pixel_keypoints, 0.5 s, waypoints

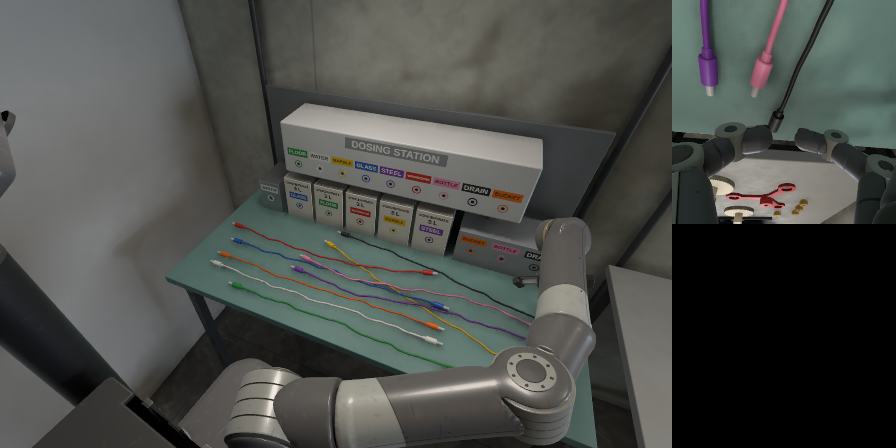R 585 240 902, 34 75 56, 30 -66 69, 20, tips 0 -23 158, 30 125 157, 0 20 160, -30 125 157. Base. Camera 1648, -2 -76 -65

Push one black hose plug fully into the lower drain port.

R722588504722642503720627497t500500500i500500500m500500500r500500500 B500500500
